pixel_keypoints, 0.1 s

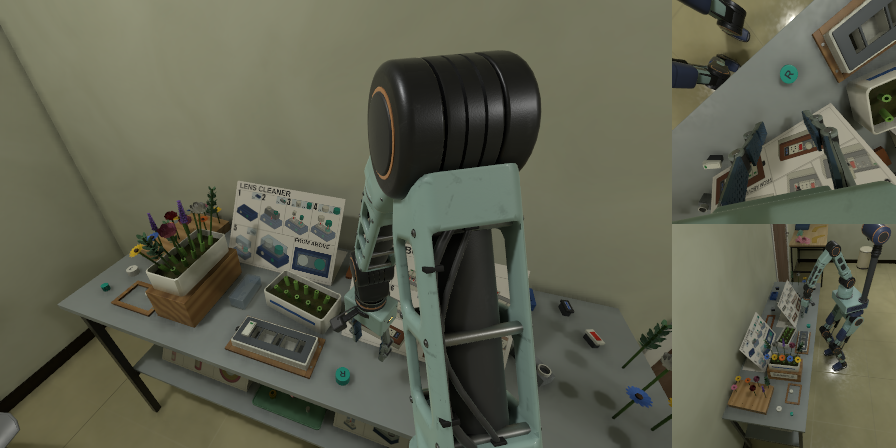R 82 287 711, 7 76 65, -75 -39 53, 65. Base. Camera 1536, 0 -82 -57

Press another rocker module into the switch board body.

R558641486569702482541667488 B500500500
